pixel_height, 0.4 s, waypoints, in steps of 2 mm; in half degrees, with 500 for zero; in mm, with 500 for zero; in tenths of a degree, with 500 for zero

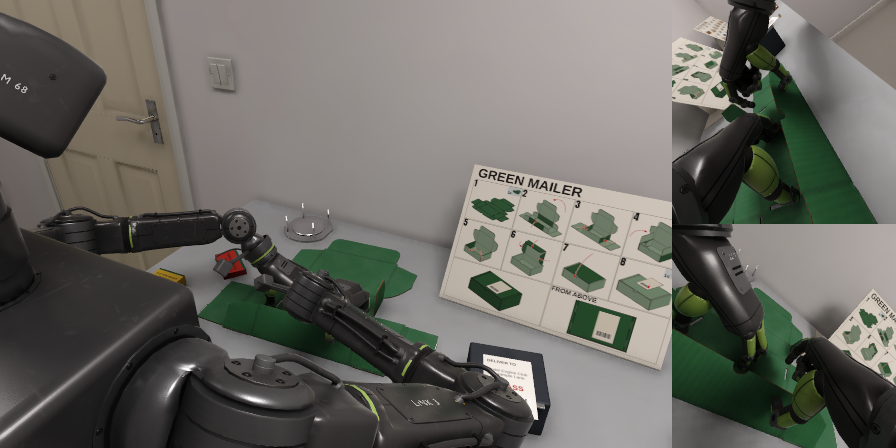R 3 621 697, 9 98 18, 43 -20 88, 37, tips 14 12 114, 15 85 118, 6 44 75, -10 40 66, -21 39 60. L -99 653 752, 1 100 3, -95 0 32, 88, tips 7 3 123, 18 -99 124, 1 -101 123, -13 -98 122, -28 -98 105. Base. Camera 1488, -1 50 87, 100 1 0

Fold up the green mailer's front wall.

R341326447494473497506t500497510i500505507m500500500l500500500 L287328404498502507496t508499501i503504501m502503502r500500500 B500500500
